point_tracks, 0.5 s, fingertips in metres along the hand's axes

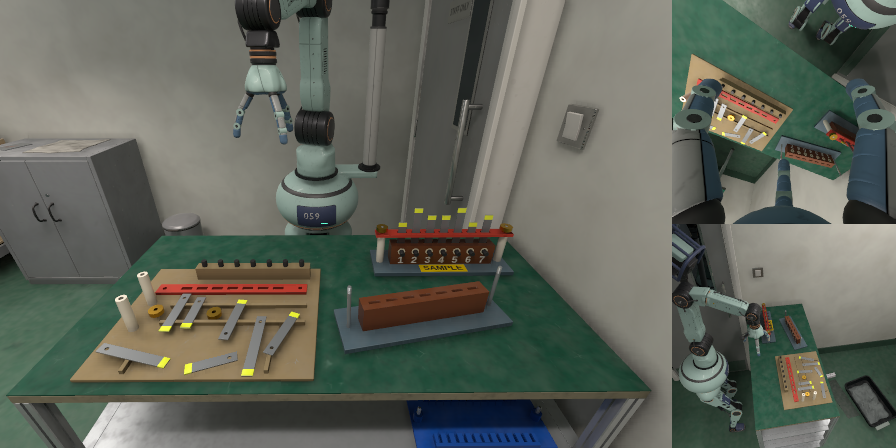R -163 -228 766, 0 88 47, 100 -1 3, 142, tips 0 -82 147, 71 41 147, -71 41 147. Base. Camera 493, 0 -88 -47
0: (264.3, 77.9, 0.710)
1: (236.5, 131.3, 0.764)
2: (302.0, 131.0, 0.769)
3 thumb: (0.000, -0.082, 0.147)
4 index: (0.071, 0.041, 0.147)
5 middle: (-0.071, 0.041, 0.147)
base: (0.000, 0.000, 0.000)

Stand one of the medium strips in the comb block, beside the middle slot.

0: (264.3, 77.8, 0.711)
1: (236.5, 131.2, 0.765)
2: (302.0, 130.9, 0.770)
base: (0.058, -0.070, -0.016)
